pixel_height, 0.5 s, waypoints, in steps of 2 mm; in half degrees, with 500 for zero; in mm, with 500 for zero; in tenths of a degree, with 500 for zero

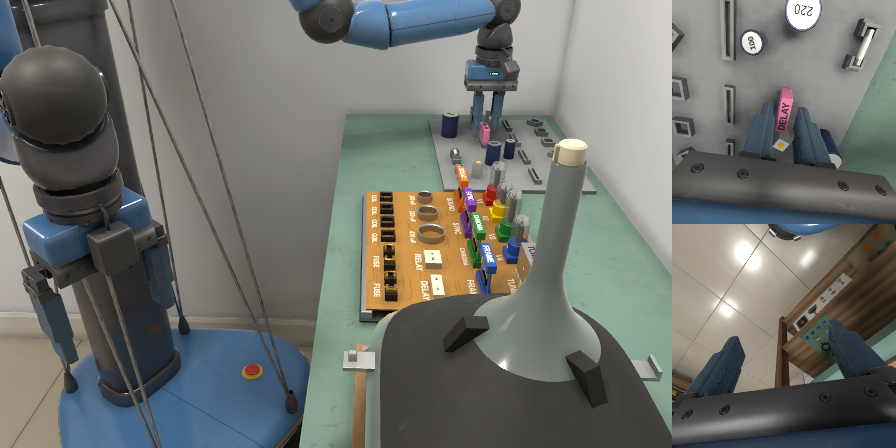R -221 360 438, 0 100 0, 66 0 75, 94. L 296 416 1107, 0 100 0, -100 0 7, 25. Base. Camera 1221, -1 51 86, 100 2 0

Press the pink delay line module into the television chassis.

R115317431 L484130394500500500475 B500500500
